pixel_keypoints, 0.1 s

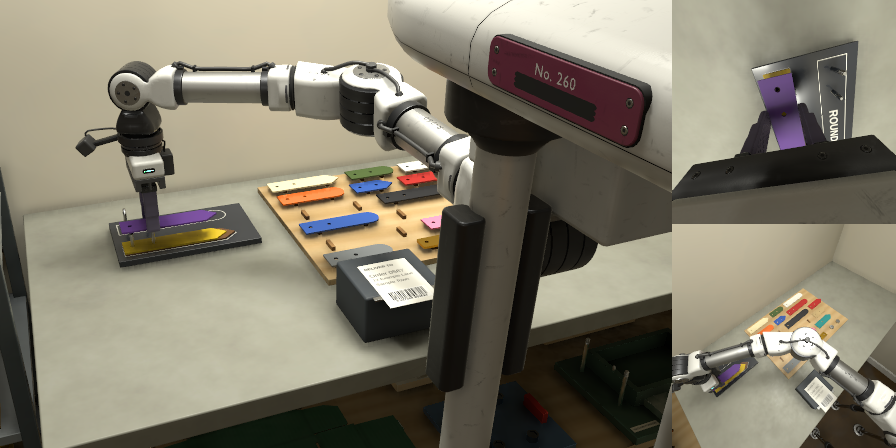R -307 -10 1232, 0 89 45, -37 -42 83, 39. Base. Camera 620, 1 -89 -45

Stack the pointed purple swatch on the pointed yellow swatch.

R307394502318504505313485499 B500500500
